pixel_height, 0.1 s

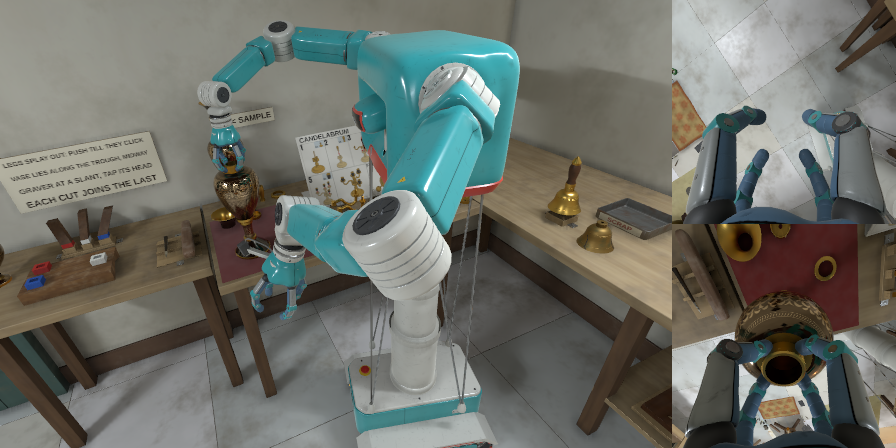R -355 421 1053, -1 100 0, 78 0 -63, 38, tips 0 -26 122, 25 0 122, 0 26 122, -26 0 122. L -170 531 562, -34 94 -3, -52 -16 84, 56, tips 0 35 123, 34 0 123, 0 -34 123, -34 0 123. Base. Camera 735, -5 53 85, 100 9 0

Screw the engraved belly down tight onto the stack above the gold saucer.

R231166313500556500485t500517493i477500490m500476489r524500489 L275302204500500500501t500500500i500500500m500500500r500500500
